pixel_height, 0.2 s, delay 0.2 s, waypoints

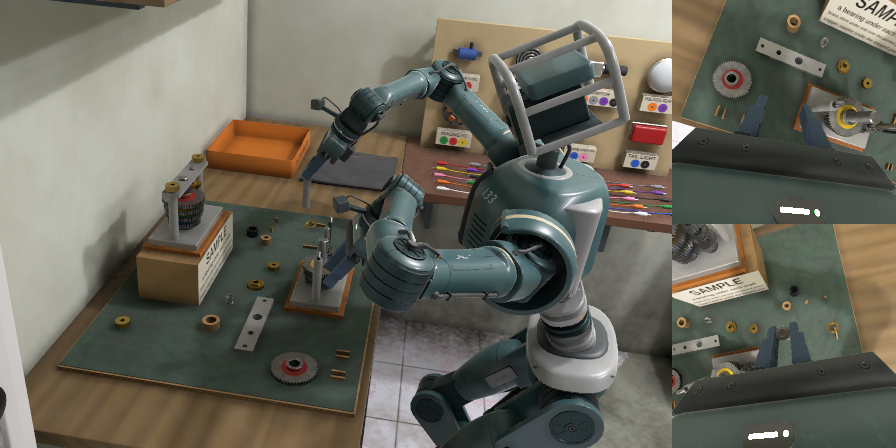R -16 607 1411, -56 83 9, 15 -1 99, 17. L 42 670 1082, -56 83 1, 1 0 100, 46. Base. Camera 825, 4 46 89, 100 -8 0

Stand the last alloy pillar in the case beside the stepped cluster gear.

R329169259499499500484 L308312114499491501500 B500500500
